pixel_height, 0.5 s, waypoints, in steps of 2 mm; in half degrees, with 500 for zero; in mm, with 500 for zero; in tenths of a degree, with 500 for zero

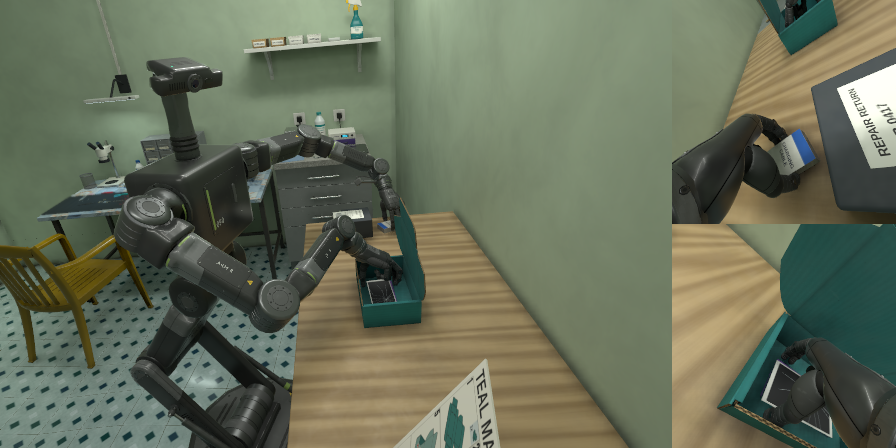R 76 674 968, 2 100 0, 100 -2 5, 81, tips 15 -1 124, 24 95 126, 6 95 125, -10 40 66, -21 39 59. L 157 680 1358, 1 100 -1, -39 1 92, 49, tips 15 -15 124, 23 -80 126, 6 -79 126, -10 -43 56, -22 -42 51. Base. Camera 1548, -4 44 90, 100 8 0

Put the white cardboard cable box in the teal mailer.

R378273451500500500499t500501500i500499500m500498500r500500500l500500500 L389220440500500500485t501481497i500510499m500511498r500500500l500500500
